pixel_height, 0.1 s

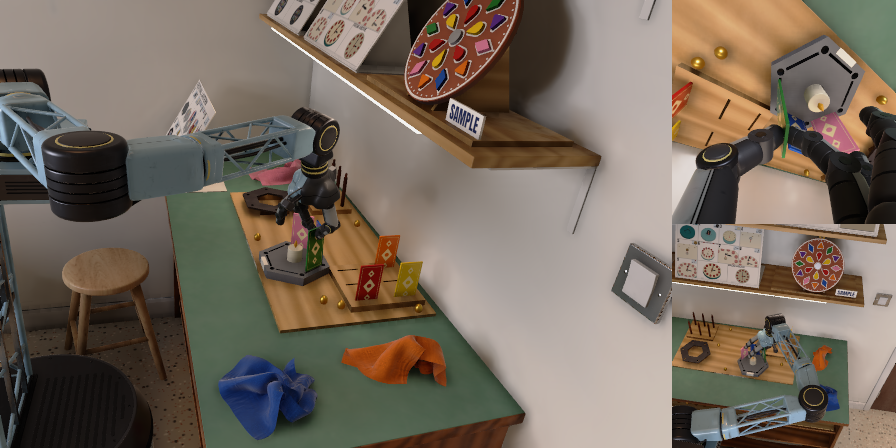R 22 603 1166, 11 96 27, -76 -9 64, 0, tips 0 -11 174, 30 94 176, 0 9 177, -30 95 176. Base. Camera 748, 5 45 89, 99 -12 0

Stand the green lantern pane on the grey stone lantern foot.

R315229143t500532480i500500500m500451464r500500500 B500500500
